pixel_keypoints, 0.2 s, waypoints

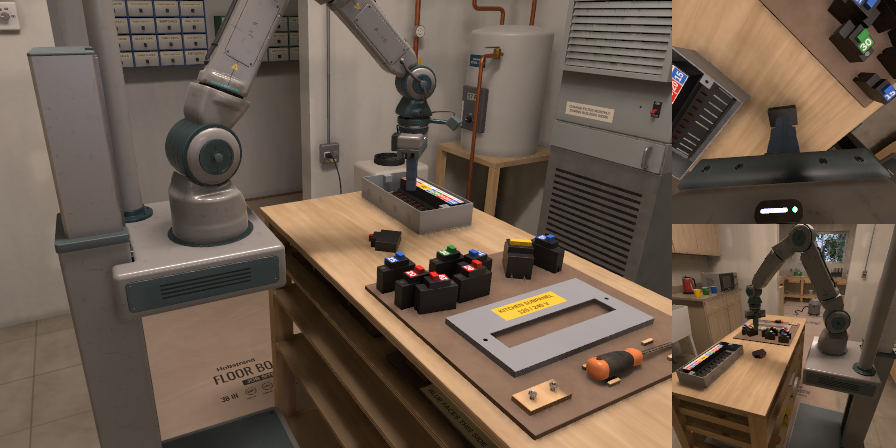R 168 -88 1173, 2 93 38, -31 36 -88, 0. Base. Camera 521, 0 -93 -38

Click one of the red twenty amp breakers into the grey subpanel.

R555377523567447526563458501 B500500500
